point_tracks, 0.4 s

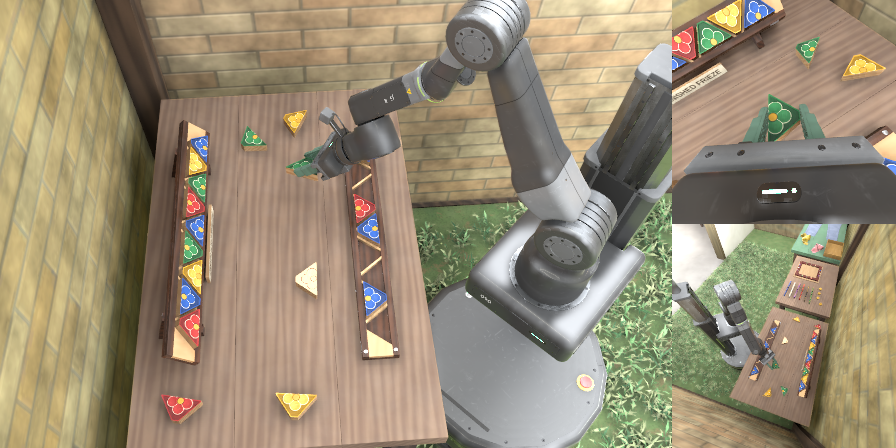R -69 -135 1497, -69 16 71, 41 -72 56, 43. Base. Camera 1264, 0 -54 -84
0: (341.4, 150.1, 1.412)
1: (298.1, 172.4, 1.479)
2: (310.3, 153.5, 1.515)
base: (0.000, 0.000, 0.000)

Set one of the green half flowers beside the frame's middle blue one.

0: (344.9, 160.0, 1.389)
1: (305.0, 178.7, 1.470)
2: (318.3, 164.3, 1.498)
